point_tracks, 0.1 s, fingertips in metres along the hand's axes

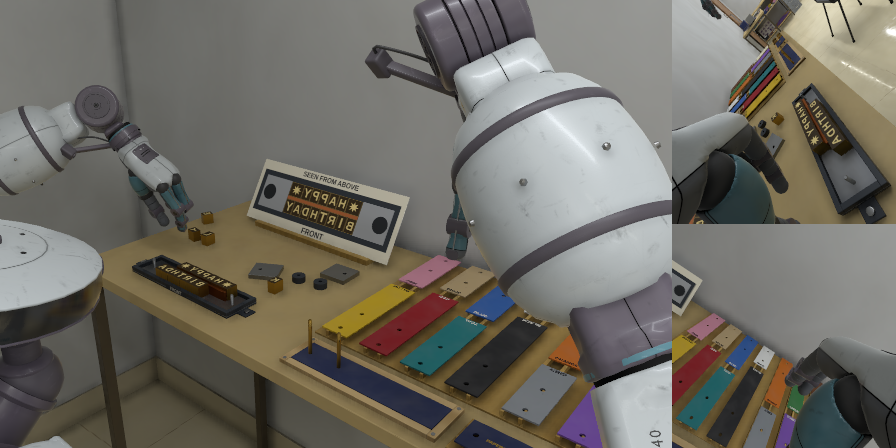R 173 1 725, -1 92 38, 64 -29 71, 119, tips 21 -14 152, 30 130 154, 6 130 155. L -327 -7 1274, 20 81 55, -82 -17 55, 18, tips 21 -31 154, 23 -85 155, 8 -54 93. Base. Camera 562, 1 -92 -38
0: (499.4, 119.4, 0.679)
1: (456.9, 242.8, 0.676)
2: (515.3, 207.4, 0.774)
3 thumb: (0.021, -0.014, 0.152)
4 index: (0.030, 0.130, 0.154)
5 middle: (0.006, 0.130, 0.155)
10: (149.5, 167.5, 1.208)
11: (164.5, 217.8, 1.285)
12: (177.3, 221.0, 1.264)
13 thumb: (0.021, -0.031, 0.154)
14 index: (0.023, -0.085, 0.155)
15 middle: (0.008, -0.054, 0.093)
base: (0.000, 0.000, 0.000)

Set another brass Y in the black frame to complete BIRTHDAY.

0: (499.4, 119.3, 0.679)
1: (457.0, 242.8, 0.675)
2: (515.3, 207.4, 0.774)
10: (159.6, 163.4, 1.233)
11: (165.3, 215.3, 1.303)
12: (182.4, 216.0, 1.295)
13 thumb: (0.021, -0.032, 0.154)
14 index: (0.023, -0.084, 0.155)
15 middle: (0.008, -0.055, 0.092)
